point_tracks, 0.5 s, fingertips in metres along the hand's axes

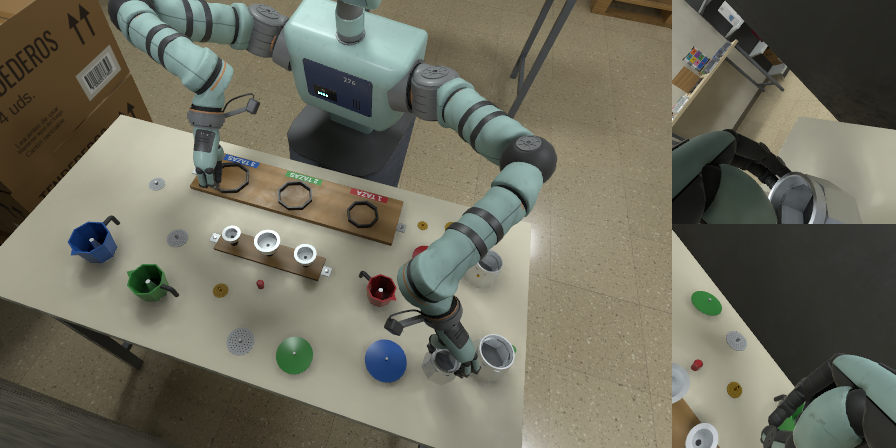R -239 -83 791, -5 54 84, -17 82 -54, 0, tips 13 33 102, 15 45 103, 5 37 62. L 199 245 716, -4 56 83, -76 -56 34, 43, tips 13 -12 104, 17 -67 105, 3 -68 105. Base. Camera 821, 4 -55 -83
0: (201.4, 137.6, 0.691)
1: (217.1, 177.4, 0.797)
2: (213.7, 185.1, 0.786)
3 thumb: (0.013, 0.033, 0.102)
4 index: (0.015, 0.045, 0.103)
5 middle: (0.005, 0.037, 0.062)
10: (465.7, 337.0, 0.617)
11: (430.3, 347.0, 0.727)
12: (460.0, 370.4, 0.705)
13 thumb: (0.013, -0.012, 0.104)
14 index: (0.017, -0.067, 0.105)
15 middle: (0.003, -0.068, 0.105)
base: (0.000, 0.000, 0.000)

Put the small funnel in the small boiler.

0: (213.6, 183.3, 0.765)
1: (226.8, 213.2, 0.872)
2: (223.6, 223.2, 0.857)
3 thumb: (0.012, 0.026, 0.105)
4 index: (0.013, 0.053, 0.106)
5 middle: (0.005, 0.037, 0.063)
10: (427.8, 251.9, 0.671)
11: (401.7, 276.1, 0.777)
12: (424.4, 287.5, 0.766)
13 thumb: (0.017, -0.051, 0.090)
14 index: (0.017, -0.041, 0.098)
15 middle: (0.004, -0.052, 0.101)
